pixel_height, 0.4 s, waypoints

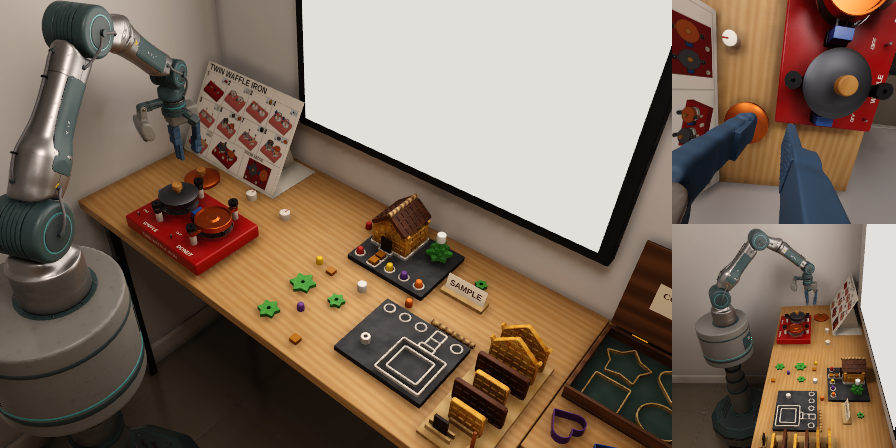R -434 981 1514, -1 100 -2, -78 -2 -63, 35. Base. Camera 1139, 0 63 77, 100 0 0

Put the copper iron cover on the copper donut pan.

R191152114501500499500 B500500500
